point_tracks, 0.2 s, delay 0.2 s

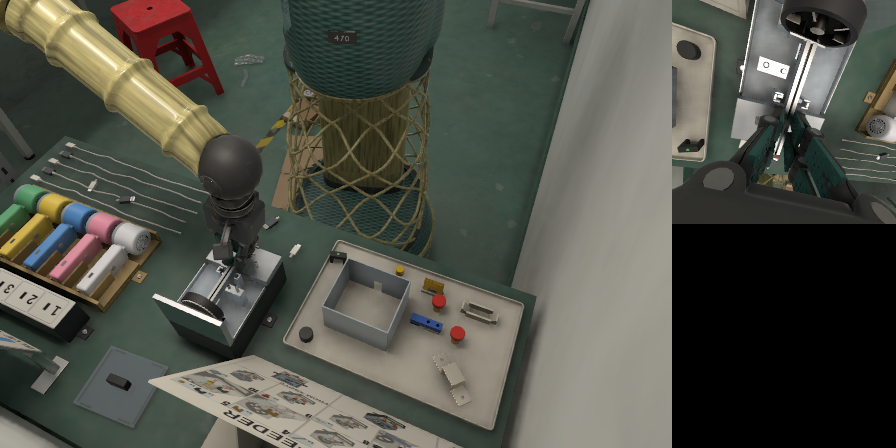R -170 49 854, -12 54 83, -90 -41 14, 12. Base. Camera 815, -4 -61 -79
0: (233.6, 212.6, 0.754)
1: (245.4, 255.1, 0.852)
2: (229.3, 247.5, 0.856)
base: (0.000, 0.000, 0.000)

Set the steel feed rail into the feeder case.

0: (234.1, 214.1, 0.758)
1: (242.6, 255.1, 0.856)
2: (232.4, 250.3, 0.859)
